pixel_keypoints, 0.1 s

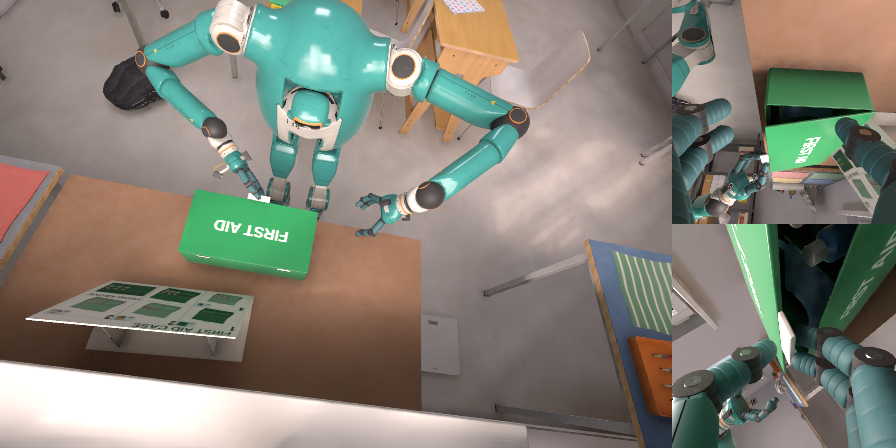R -250 -94 989, 52 84 17, -11 -13 99, 11, tips 0 -14 146, 12 14 147, -12 13 147. L 78 -16 960, -71 25 66, -11 89 -45, 80, tips 0 49 146, 12 -48 147, -12 -48 147. Base. Camera 1028, 18 -43 -89

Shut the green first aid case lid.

R400407505420455509422455499t500500500i500499500m500498500 L556474500523514498525468502t500501500i500500500m500499500 B500500500
